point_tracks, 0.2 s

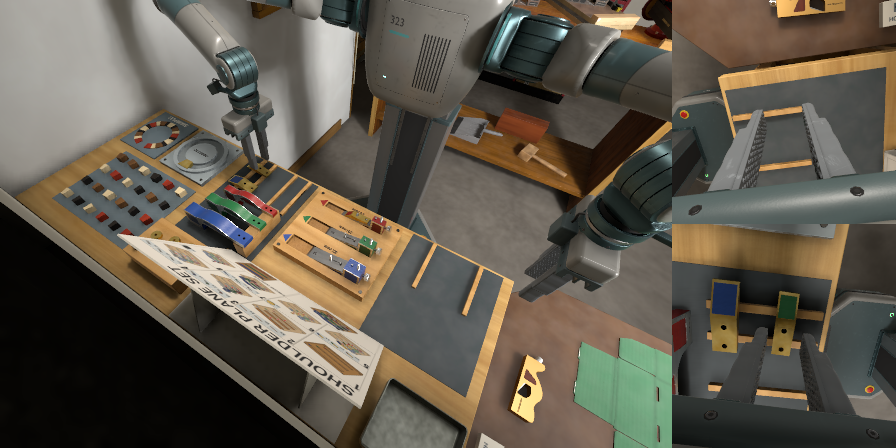R -218 -183 854, -3 58 81, 56 -67 49, 36. L 346 104 530, -4 58 81, -53 68 -51, 40. Base. Camera 649, 3 -58 -81
0: (249.7, 122.8, 0.756)
1: (251.4, 164.3, 0.840)
2: (264.8, 153.3, 0.868)
10: (578.4, 246.7, 0.432)
11: (527.7, 295.4, 0.515)
12: (534.4, 268.9, 0.545)
base: (0.000, 0.000, 0.000)

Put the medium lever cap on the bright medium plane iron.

0: (250.3, 125.1, 0.762)
1: (252.0, 166.1, 0.846)
2: (265.3, 155.1, 0.873)
10: (578.2, 246.6, 0.432)
11: (527.6, 295.4, 0.515)
12: (534.3, 268.9, 0.545)
